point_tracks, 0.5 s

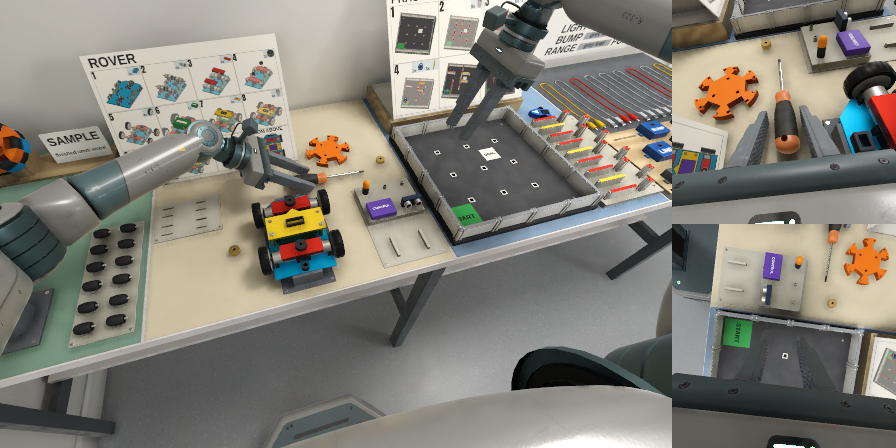R 259 -204 659, -29 64 72, -27 -77 57, 40. L -76 -115 795, 76 20 62, 27 77 -58, 49. Base. Camera 586, 0 -60 -80
0: (496.1, 69.3, 0.573)
1: (466.0, 134.6, 0.641)
2: (451.6, 117.4, 0.676)
10: (262.2, 162.5, 0.720)
11: (308.0, 187.1, 0.775)
12: (302.0, 168.4, 0.815)
base: (0.000, 0.000, 0.000)

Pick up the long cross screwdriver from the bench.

0: (496.0, 69.3, 0.573)
1: (466.0, 134.5, 0.641)
2: (451.6, 117.4, 0.676)
10: (262.0, 162.3, 0.720)
11: (305.6, 180.1, 0.789)
12: (303.9, 174.6, 0.800)
